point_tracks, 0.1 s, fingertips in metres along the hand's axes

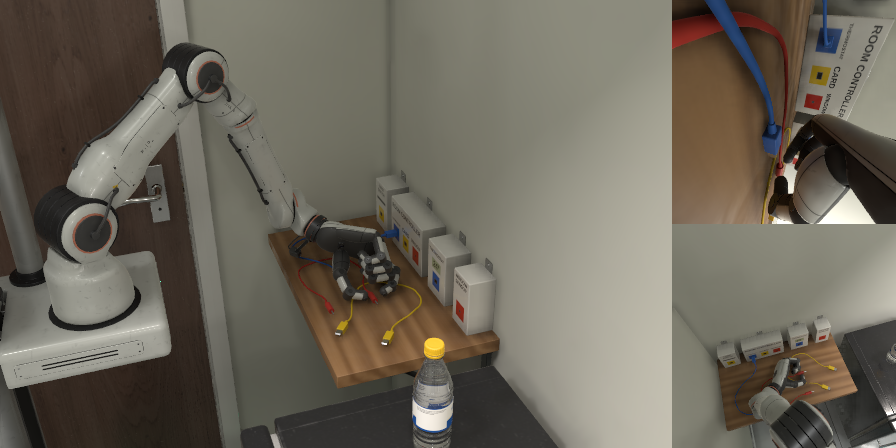R 87 160 1640, 30 81 -50, 95 -18 26, 13, tips 25 42 155, 25 91 157, 9 62 105, -14 57 94, -30 55 85. Base. Camera 936, -4 -88 -47
0: (357.7, 250.7, 1.700)
1: (367.8, 298.1, 1.636)
2: (381.8, 294.9, 1.645)
3 thumb: (0.025, 0.042, 0.155)
4 index: (0.025, 0.091, 0.157)
5 middle: (0.009, 0.062, 0.105)
6 ring: (-0.014, 0.057, 0.094)
7 little: (-0.030, 0.055, 0.085)
base: (0.000, 0.000, 0.000)

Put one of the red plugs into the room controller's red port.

0: (357.5, 252.2, 1.702)
1: (367.8, 299.6, 1.638)
2: (381.6, 296.5, 1.647)
3 thumb: (0.025, 0.043, 0.154)
4 index: (0.024, 0.091, 0.156)
5 middle: (0.008, 0.061, 0.105)
6 ring: (-0.014, 0.057, 0.093)
